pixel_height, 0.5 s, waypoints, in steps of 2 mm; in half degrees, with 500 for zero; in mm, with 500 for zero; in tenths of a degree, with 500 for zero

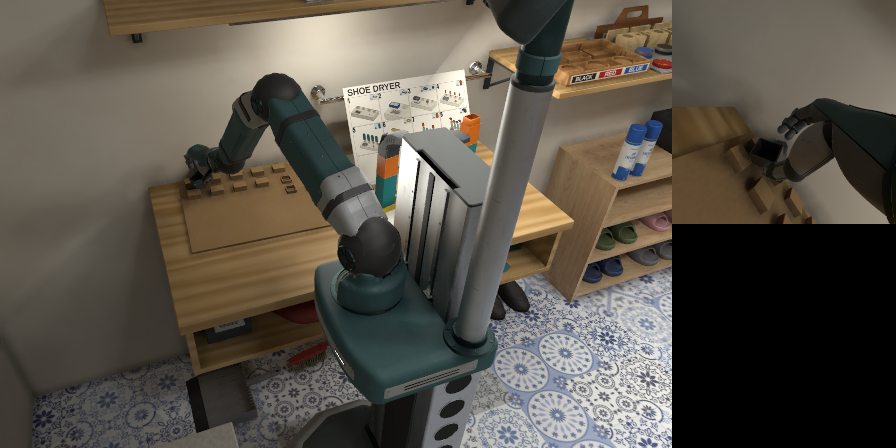R -382 860 1323, -21 89 40, -62 -44 65, 51, tips 15 14 124, 24 80 125, 6 80 125. Base. Camera 1751, 1 62 78, 100 -1 0

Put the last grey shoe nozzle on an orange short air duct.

R199177432501500500501t500500500i500500500m500500500 B500500500
